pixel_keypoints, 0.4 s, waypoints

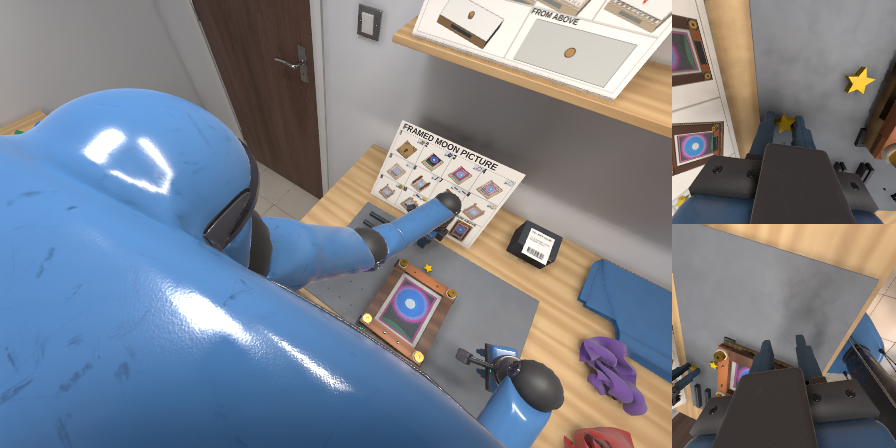R 370 346 654, 14 33 93, -16 94 -30, 34. L 317 60 937, 0 51 86, -72 60 -35, 28. Base. Camera 862, 0 -51 -86

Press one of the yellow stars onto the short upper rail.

R668719500 L598495485586524492590518481 B500500500
